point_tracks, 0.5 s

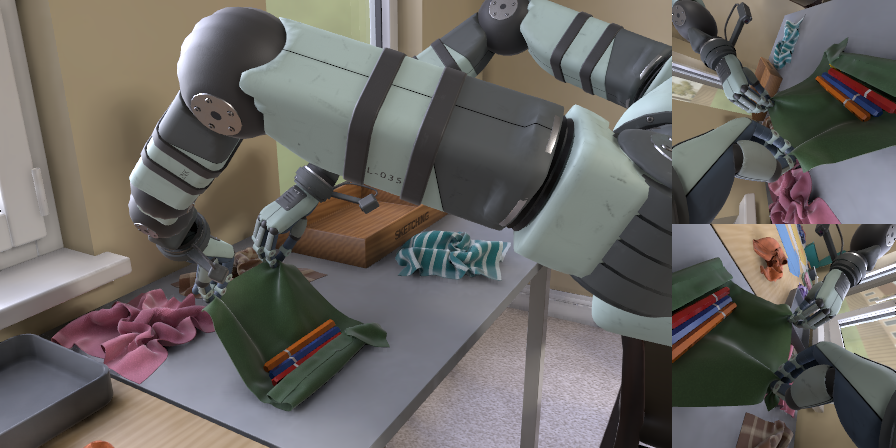R -91 54 981, -21 84 50, -76 18 -62, 0, tips 13 37 102, 17 48 105, 4 47 104, -11 43 102. L -174 100 866, -19 85 49, -45 36 -82, 0, tips 12 -40 102, 18 -49 106, 3 -45 104, -11 -42 102. Base. Camera 1223, -4 -94 -33
0: (289.8, 191.3, 0.921)
1: (281.6, 256.7, 0.987)
2: (271.0, 259.5, 0.975)
3: (0.013, 0.037, 0.102)
4: (0.017, 0.048, 0.105)
5: (0.004, 0.047, 0.104)
6: (-0.011, 0.043, 0.102)
10: (217.0, 220.8, 0.807)
11: (203.5, 299.1, 0.858)
12: (212.4, 292.4, 0.874)
13: (0.012, -0.040, 0.102)
14: (0.018, -0.049, 0.106)
15: (0.003, -0.045, 0.104)
16: (-0.011, -0.042, 0.102)
base: (0.000, 0.000, 0.000)

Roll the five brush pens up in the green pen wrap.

0: (296.8, 182.1, 0.909)
1: (287.5, 249.1, 0.975)
2: (277.1, 252.0, 0.962)
3: (0.015, 0.053, 0.094)
4: (0.017, 0.035, 0.100)
5: (0.004, 0.043, 0.102)
10: (222.6, 210.2, 0.795)
11: (208.8, 290.1, 0.846)
12: (217.9, 283.5, 0.862)
13: (0.014, -0.044, 0.101)
14: (0.017, -0.041, 0.103)
15: (0.004, -0.044, 0.104)
